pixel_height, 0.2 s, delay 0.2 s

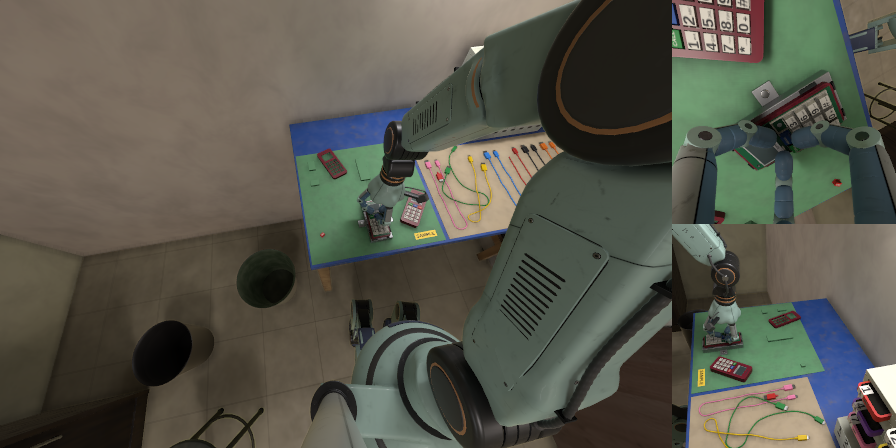R 119 586 292, -8 98 -15, -75 -16 -64, 18, tips 0 -17 133, 14 9 133, -15 9 133. Base. Camera 619, 0 91 41, 100 0 0

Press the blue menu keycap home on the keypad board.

R375212037511500494501t500500500i501501500m500500500 B500500500
